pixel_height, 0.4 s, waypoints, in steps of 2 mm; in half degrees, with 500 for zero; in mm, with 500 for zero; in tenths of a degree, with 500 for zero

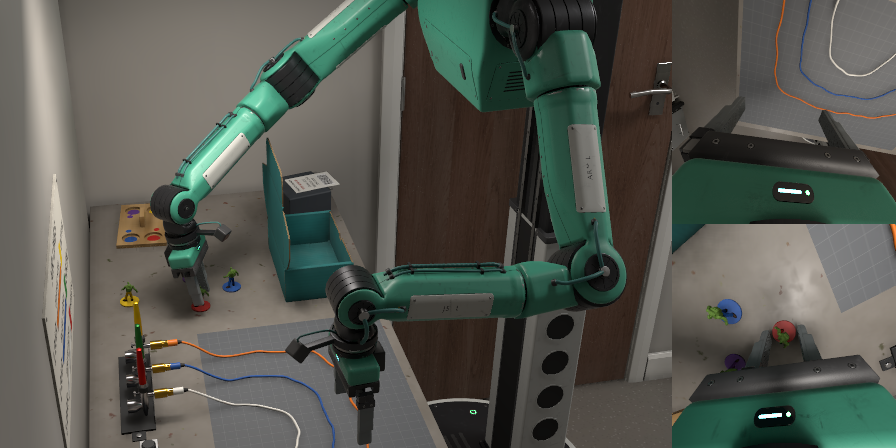R -271 1109 1667, 20 98 -2, -12 0 -99, 40. L 32 974 1143, 0 100 0, -28 0 96, 110. Base. Camera 1966, 0 49 87, 100 -1 0

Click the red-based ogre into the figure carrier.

R200292428500500501460 L351409496 B500500500
